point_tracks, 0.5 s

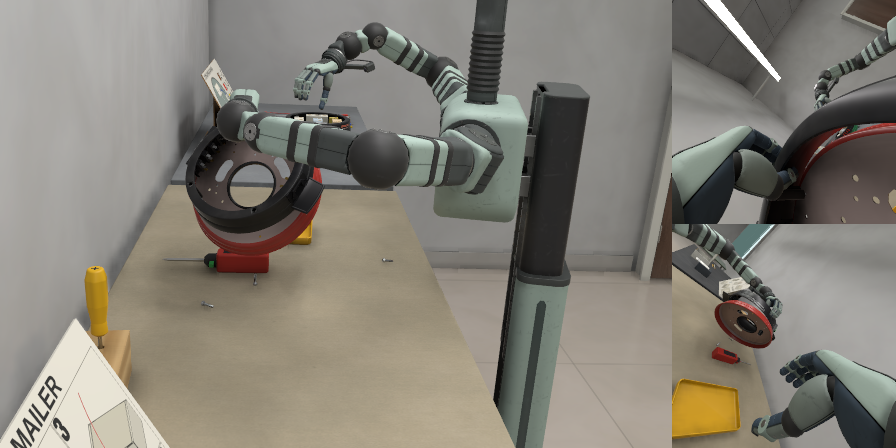R -55 -301 1796, -25 97 -4, -55 -17 -82, 60, tips 12 3 105, 17 75 105, 3 75 106, -10 76 102. L -169 -203 1465, -8 36 93, -1 93 -36, 0, tips 12 -35 102, 16 -46 103, 3 -47 103, -9 -44 100. Base. Camera 611, 5 -94 -33
0: (324.8, 52.2, 1.801)
1: (321.6, 104.4, 1.829)
2: (302.7, 94.2, 1.764)
3: (0.012, 0.003, 0.105)
4: (0.017, 0.075, 0.105)
5: (0.003, 0.075, 0.106)
6: (-0.010, 0.076, 0.102)
10: (247.7, 89.1, 1.353)
11: (249.5, 125.4, 1.461)
12: (250.0, 116.5, 1.468)
13: (0.012, -0.035, 0.102)
14: (0.016, -0.046, 0.103)
15: (0.003, -0.047, 0.103)
16: (-0.009, -0.044, 0.100)
base: (0.000, 0.000, 0.000)

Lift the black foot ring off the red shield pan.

0: (314.2, 58.0, 1.755)
1: (307.4, 111.0, 1.761)
2: (294.8, 95.1, 1.690)
10: (263.2, 97.1, 1.343)
11: (261.0, 117.8, 1.461)
12: (261.3, 107.9, 1.463)
13: (0.014, -0.054, 0.094)
14: (0.016, -0.029, 0.094)
15: (0.003, -0.043, 0.101)
16: (-0.010, -0.041, 0.099)
